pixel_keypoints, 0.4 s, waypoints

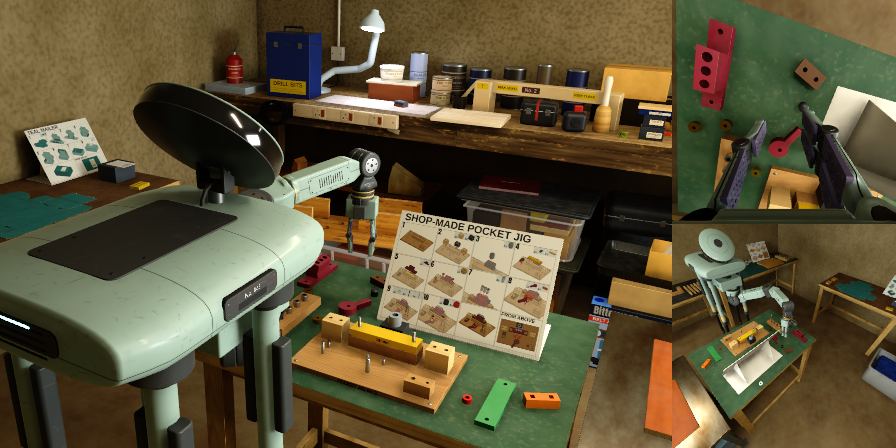R 70 65 1784, -1 93 36, 98 9 -18, 45. Base. Camera 1691, 2 -93 -36

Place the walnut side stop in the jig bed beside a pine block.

R535466523522524518544523528 B500500500
